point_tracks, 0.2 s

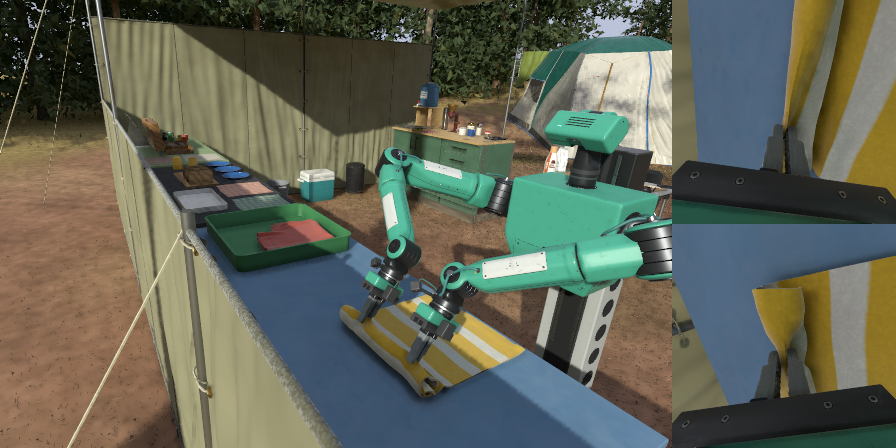R 76 254 1096, -51 86 0, 69 42 59, 9. L 178 307 937, -52 85 -1, 69 43 59, 4. Base. Camera 670, 3 -94 -34
0: (386.4, 279.3, 1.097)
1: (359.9, 316.2, 1.088)
2: (366.9, 319.2, 1.105)
10: (439.6, 312.1, 0.939)
11: (415.6, 358.2, 0.944)
12: (409.6, 355.8, 0.930)
base: (0.000, 0.000, 0.000)

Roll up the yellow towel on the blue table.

0: (389.2, 278.3, 1.101)
1: (361.8, 314.1, 1.089)
2: (366.3, 316.7, 1.101)
10: (442.3, 310.8, 0.944)
11: (415.7, 355.8, 0.942)
12: (410.7, 352.9, 0.929)
